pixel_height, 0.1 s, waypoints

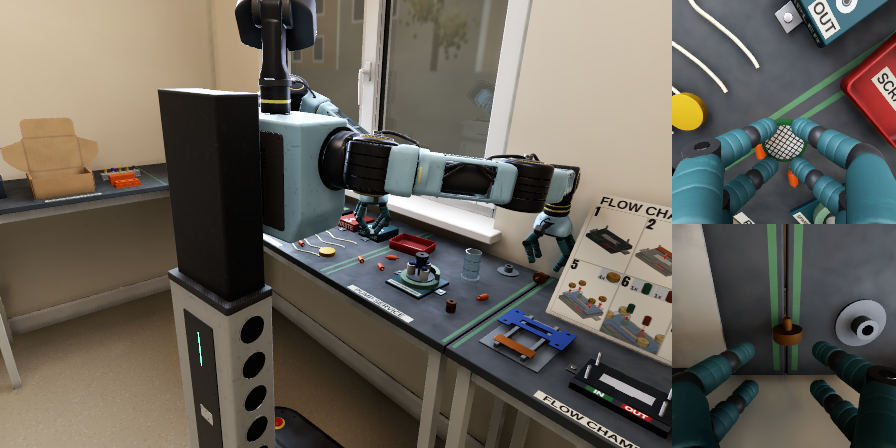R 564 438 956, 9 99 7, -65 0 76, 45, tips 19 -31 131, 19 31 131, -19 31 131, -19 -31 131. L 115 420 1110, 0 100 0, 100 0 8, 10, tips 19 13 130, 19 -13 130, -19 -12 130, -19 13 130. Base. Camera 505, 1 35 94, 100 -3 0

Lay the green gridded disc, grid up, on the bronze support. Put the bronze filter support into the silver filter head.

R546259066501501500499t500500500i500500500m500500500r500500500 L370227085500500500490t499494498i500509496m500509496r500491496 B500500500
